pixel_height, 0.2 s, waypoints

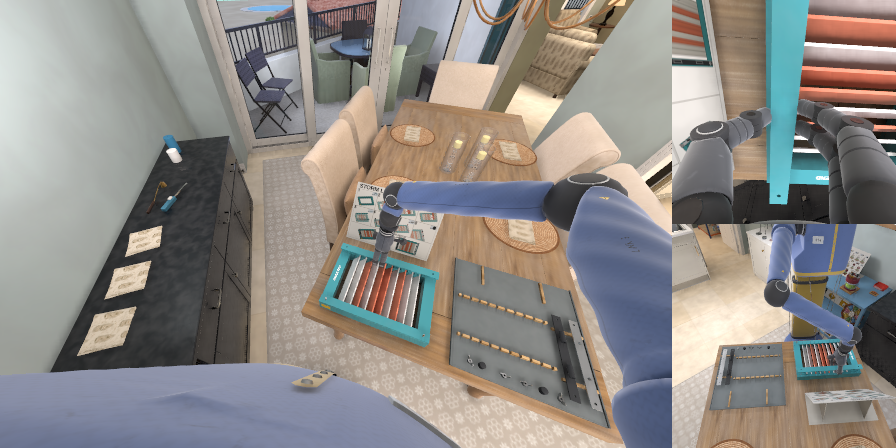R 198 873 554, 1 100 -1, -37 -1 -93, 28, tips 0 -26 176, 15 24 178, -15 24 178. Base. Camera 975, 0 76 65, 100 0 0

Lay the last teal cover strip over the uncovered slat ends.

R380255096500500500485t500521491i500483494m500482494 B500500500
